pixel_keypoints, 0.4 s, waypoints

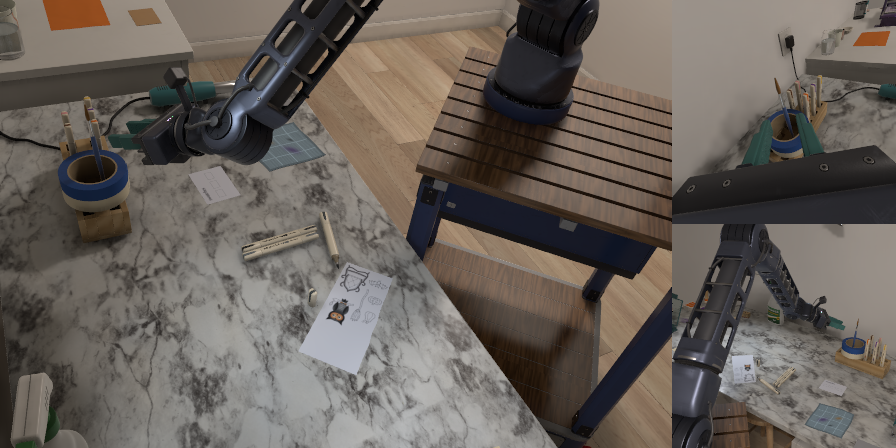R -337 -144 989, -88 -6 48, 41 -59 69, 34. Camera 1565, 11 -72 -69

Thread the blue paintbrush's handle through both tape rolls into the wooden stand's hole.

R366348465296363467318339469
